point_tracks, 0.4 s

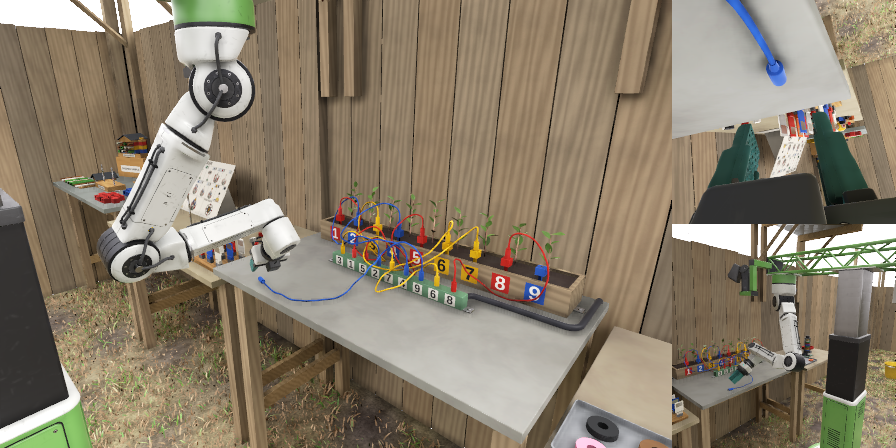R -218 118 1194, -37 38 85, -87 16 -46, 44. Base. Camera 538, -2 -95 -30
0: (270.8, 249.7, 1.092)
1: (271.4, 260.8, 1.209)
2: (250.6, 265.3, 1.179)
base: (0.000, 0.000, 0.000)

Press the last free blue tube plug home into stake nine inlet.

0: (270.8, 259.6, 1.107)
1: (267.6, 270.4, 1.218)
2: (254.4, 273.5, 1.199)
